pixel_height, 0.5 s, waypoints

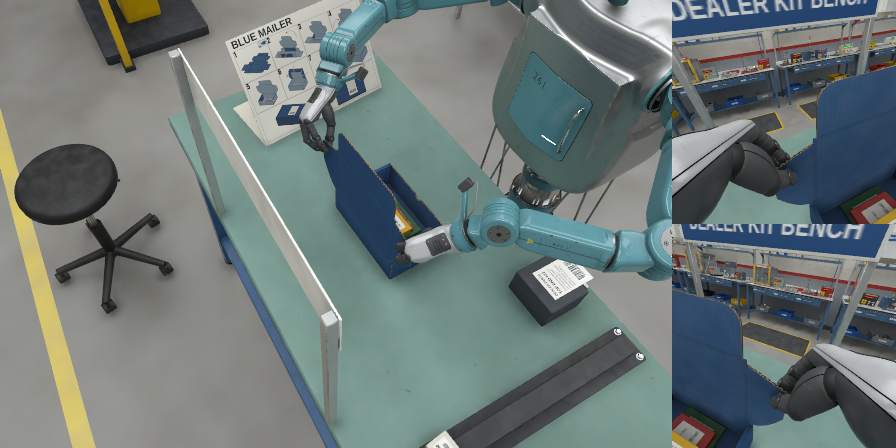R -21 941 860, 28 85 -45, -85 0 -52, 0, tips 15 40 124, 20 52 126, 4 52 125. L 147 941 581, -27 85 45, 86 0 52, 0, tips 15 -41 124, 20 -52 125, 2 -53 125. Base. Camera 1135, 0 83 56, 100 0 0

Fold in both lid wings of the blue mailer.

R340149194500505500500t504531483i499477489m500491495 L417255194500505500500t505469484i499519490m502511495 B500500500
